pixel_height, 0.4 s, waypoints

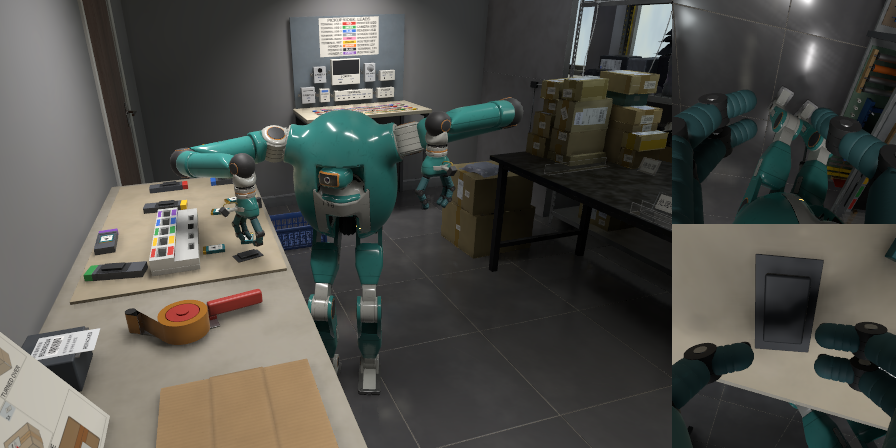R -272 589 1295, 0 100 -2, -64 2 77, 38, tips 0 -28 129, 12 27 130, -12 27 130. L 274 500 1345, 0 100 0, -91 0 -41, 38, tips 0 28 145, 12 -27 146, -12 -27 146. Base. Camera 637, -1 38 92, 100 3 0

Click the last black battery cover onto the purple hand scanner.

R247243048500511500499t500500499i500500500m500500500 L433202138500500500501t500500500i500500500m500500500 B500500500
